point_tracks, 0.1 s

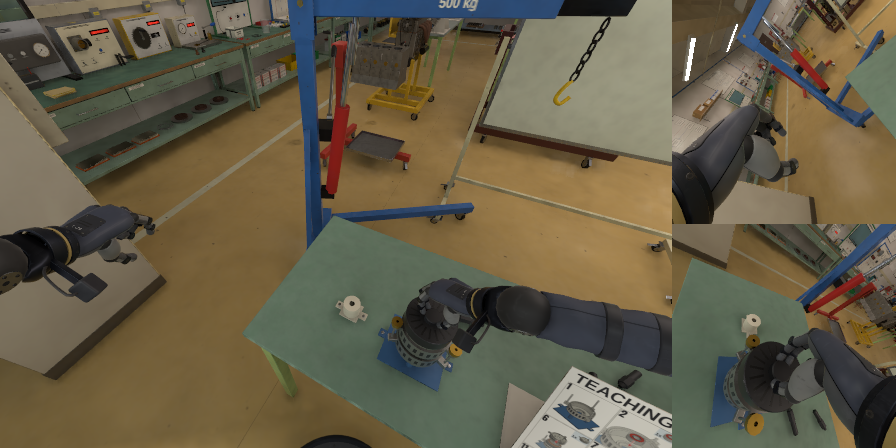R 223 209 610, 0 69 72, -53 -62 59, 30, tips 15 24 124, 24 68 125, 7 70 125, -10 43 56, -22 42 51. L -384 37 522, -14 37 92, -34 86 -39, 26, tips 15 -18 124, 15 -75 125, 6 -44 74, -10 -40 66, -21 -39 60. Base. Camera 1603, 0 -70 -72
0: (448.4, 287.4, 0.523)
1: (440.4, 323.5, 0.595)
2: (424.3, 305.7, 0.624)
3: (0.015, 0.024, 0.124)
4: (0.024, 0.068, 0.125)
5: (0.007, 0.070, 0.125)
6: (-0.010, 0.043, 0.056)
7: (-0.022, 0.042, 0.051)
10: (97.8, 218.7, 0.411)
11: (131.8, 252.6, 0.513)
12: (146.4, 231.9, 0.531)
13: (0.015, -0.018, 0.124)
14: (0.015, -0.075, 0.125)
15: (0.006, -0.044, 0.074)
16: (-0.010, -0.040, 0.066)
17: (-0.021, -0.039, 0.060)
base: (0.000, 0.000, 0.000)

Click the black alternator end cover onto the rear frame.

0: (447.8, 288.9, 0.526)
1: (437.4, 321.8, 0.603)
2: (426.2, 309.3, 0.623)
3: (0.016, 0.049, 0.116)
4: (0.022, 0.057, 0.122)
5: (0.006, 0.056, 0.120)
10: (97.7, 218.7, 0.411)
11: (131.7, 252.6, 0.513)
12: (146.4, 231.8, 0.531)
13: (0.015, -0.019, 0.124)
